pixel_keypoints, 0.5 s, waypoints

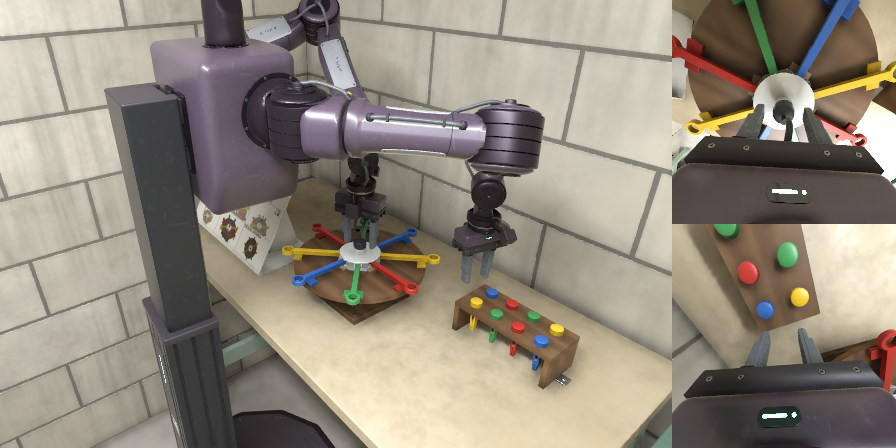R 311 112 1099, 1 88 48, -92 19 -33, 40. L 57 37 1170, 1 88 47, 87 22 -43, 56. Base. Camera 743, -1 -88 -47

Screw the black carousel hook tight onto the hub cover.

R644503500648569500626578500 L524453500535515531510530469 B500500500
